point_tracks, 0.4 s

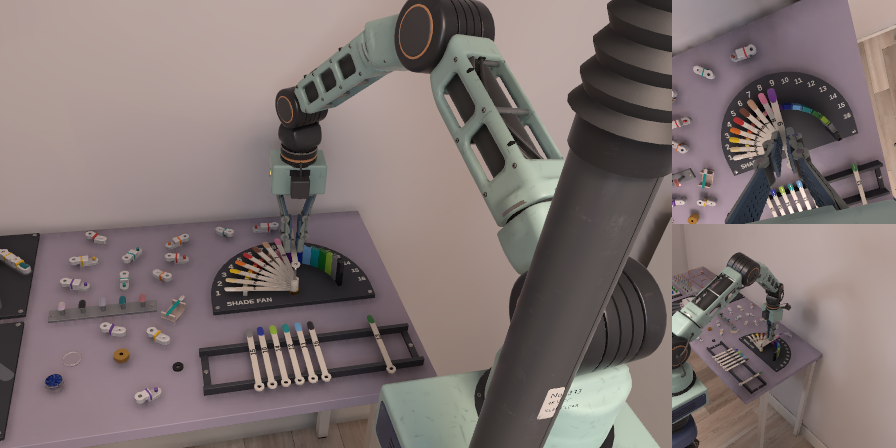R -80 32 1236, -9 81 58, 98 -2 17, 9. Base. Camera 1626, 9 -81 -58
0: (295.8, 186.4, 1.166)
1: (285.0, 240.0, 1.233)
2: (300.1, 239.6, 1.238)
base: (0.000, 0.000, 0.000)

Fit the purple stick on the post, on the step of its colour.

0: (295.4, 193.5, 1.175)
1: (287.0, 246.2, 1.243)
2: (297.5, 245.9, 1.246)
